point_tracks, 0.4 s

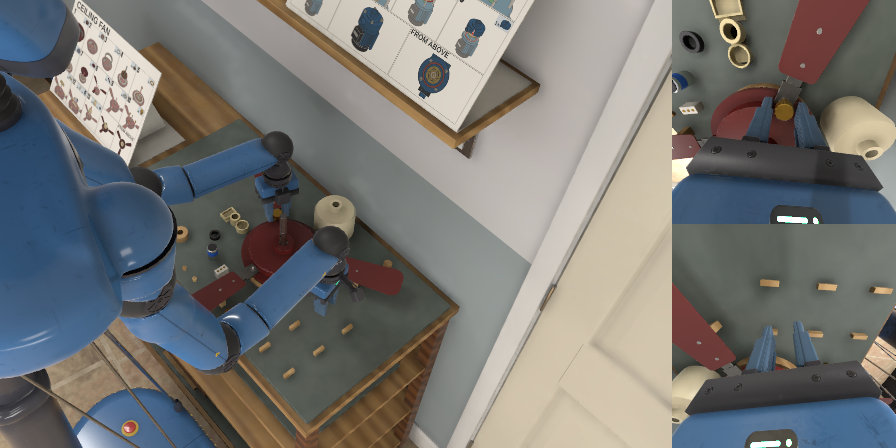R -24 182 1651, -6 63 77, -56 62 -55, 28. L -146 -29 1800, -6 64 77, 90 -30 32, 33. Base. Camera 2284, 6 -63 -78
0: (327.2, 272.4, 1.558)
1: (330.3, 295.8, 1.664)
2: (318.5, 310.1, 1.637)
10: (276.0, 178.3, 1.708)
11: (286.0, 208.2, 1.808)
12: (266.0, 214.5, 1.792)
base: (0.000, 0.000, 0.000)

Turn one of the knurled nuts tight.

0: (327.2, 272.4, 1.558)
1: (330.3, 295.7, 1.664)
2: (318.4, 310.1, 1.638)
10: (275.6, 178.1, 1.707)
11: (279.1, 203.3, 1.816)
12: (273.0, 219.1, 1.783)
